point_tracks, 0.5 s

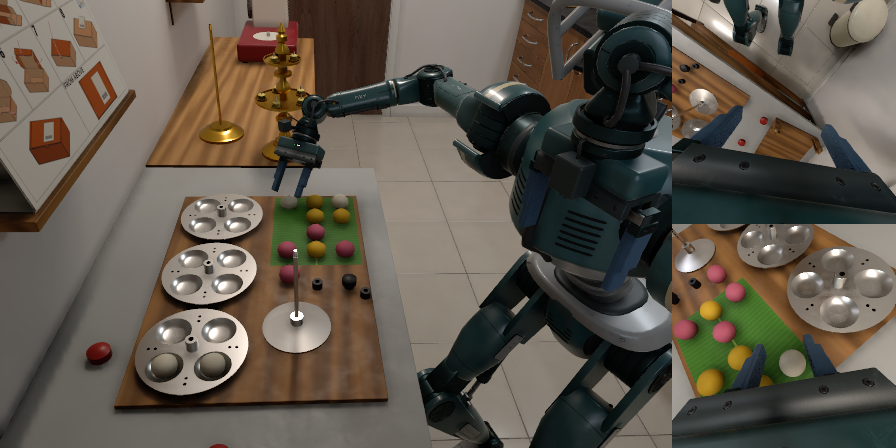R -119 -84 1250, -31 95 -7, -90 -27 34, 52. L 254 23 562, -3 81 58, 44 53 -72, 110. Base. Camera 729, 3 -81 -58
0: (302.0, 142.2, 1.259)
1: (299.3, 192.1, 1.238)
2: (273.4, 184.7, 1.263)
10: (604.0, 144.6, 0.492)
11: (617.3, 280.2, 0.515)
12: (525.5, 212.9, 0.609)
base: (0.000, 0.000, 0.000)

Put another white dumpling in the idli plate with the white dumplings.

0: (303.6, 141.6, 1.274)
1: (300.5, 190.8, 1.253)
2: (275.1, 183.4, 1.278)
10: (603.8, 145.4, 0.492)
11: (617.2, 280.9, 0.515)
12: (525.4, 213.5, 0.609)
